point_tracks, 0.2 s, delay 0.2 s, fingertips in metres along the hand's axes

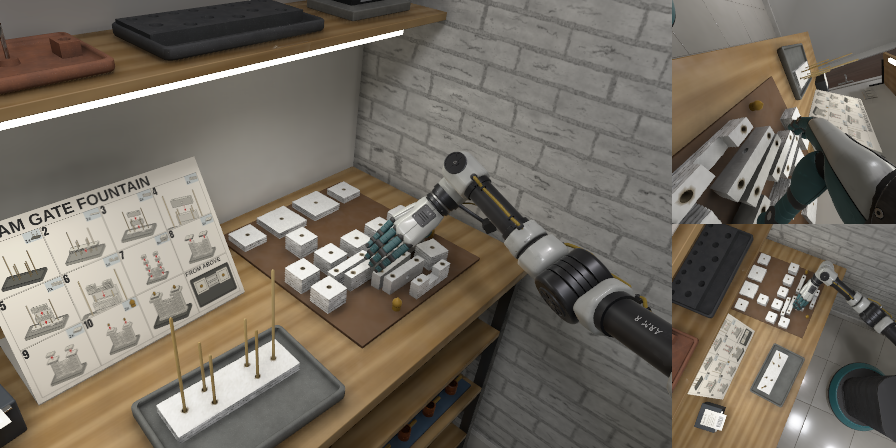R 129 63 1166, -41 54 74, -65 39 -65, 96, tips 15 -23 117, 21 118 117, 4 118 119, -13 118 115, -28 115 94. Base. Camera 1575, 6 -83 -56
0: (423.7, 222.4, 1.077)
1: (409.5, 241.1, 1.203)
2: (378.3, 263.9, 1.128)
3 thumb: (0.015, -0.023, 0.117)
4 index: (0.021, 0.118, 0.117)
5 middle: (0.004, 0.118, 0.119)
6 ring: (-0.013, 0.118, 0.115)
7 little: (-0.028, 0.115, 0.094)
base: (0.000, 0.000, 0.000)

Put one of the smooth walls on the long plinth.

0: (422.9, 232.4, 1.090)
1: (409.0, 249.9, 1.216)
2: (378.2, 273.0, 1.141)
3 thumb: (0.015, -0.024, 0.116)
4 index: (0.021, 0.117, 0.118)
6 ring: (-0.013, 0.119, 0.115)
